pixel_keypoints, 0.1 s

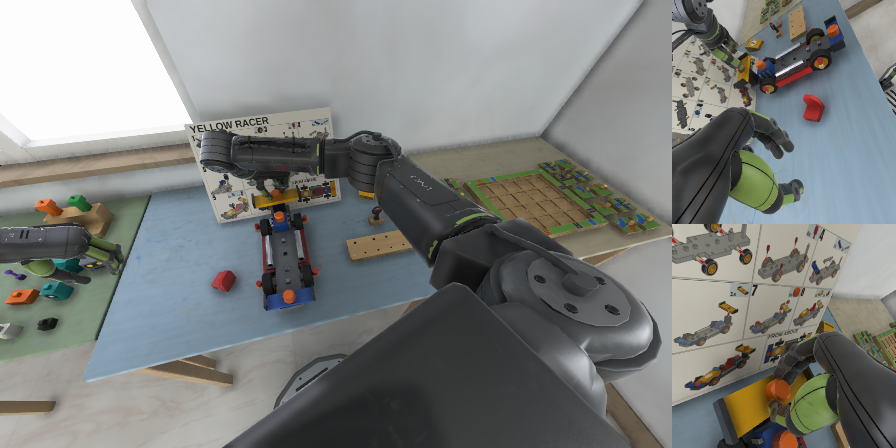R -176 -91 648, -1 62 79, 59 -63 50, 23, tips 15 28 124, 24 66 125, 7 67 125, -10 43 56, -22 41 51. L -467 96 444, -1 62 78, -84 42 -35, 33, tips 16 -23 124, 24 -70 126, 6 -71 125, -10 -41 66, -21 -39 59. Base. Camera 587, 0 -62 -78

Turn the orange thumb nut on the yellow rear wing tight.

R428397501434460493443442506t500499500i500503500m500503500r500500500l500500500 L200518500249580502277562498t500500500l501500499 B500500500
